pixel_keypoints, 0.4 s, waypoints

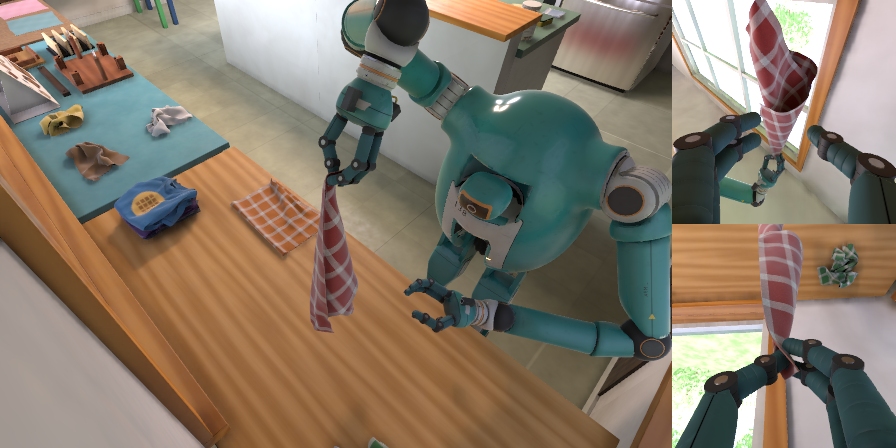R 0 -74 621, -37 85 38, 70 52 -48, 0, tips 0 -2 142, 12 7 145, -12 5 145. L 179 175 898, -93 -21 -32, 6 74 -67, 45, tips 0 32 146, 12 -30 147, -12 -31 147. Base. Camera 1761, 0 -67 -74

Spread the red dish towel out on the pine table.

R530316500494423500503432500t500520487i500481490m500483490 L622626500581636497575594502t500500500i500500500m500500500
